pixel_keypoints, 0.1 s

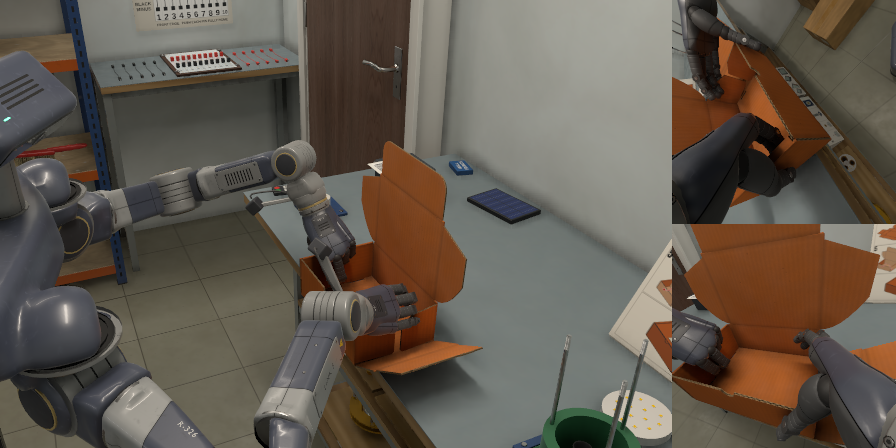R 38 147 1123, -26 32 91, 91 -24 34, 96, tips -6 1 122, 21 130 107, 4 130 108, -13 130 105, -32 124 84. L -8 98 1297, 18 68 71, -41 -60 69, 6, tips 14 -34 124, 23 -55 124, 6 -55 123, -11 -42 51, -23 -42 51. Base. Camera 727, 0 -88 -47

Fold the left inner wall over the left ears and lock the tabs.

R546607501491644501552616501t499501500i500500500m500500500r496500500l503497503 L484525514492582510497592513t503484495i500502499m500501500r501499506l501500500 B500500500
